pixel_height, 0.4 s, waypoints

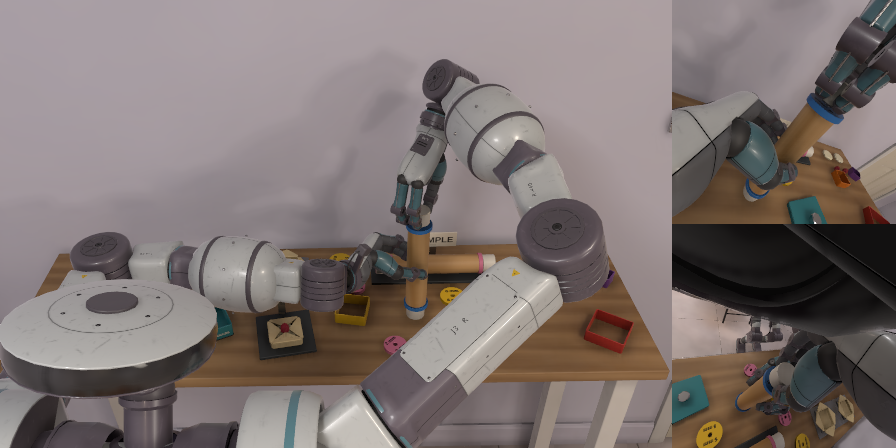R 142 742 1043, 0 100 1, -65 1 -76, 30, tips 21 33 153, 34 84 155, 9 82 154. L 137 873 1041, 88 45 14, 15 1 -99, 36, tips 23 -29 153, 33 -85 154, 10 -86 154. Camera 1015, -2 59 81, 100 3 0

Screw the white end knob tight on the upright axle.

R420212273500599501485t504536487i498482495m499484494 L414265139500500500485t501463488i498519494m499518494
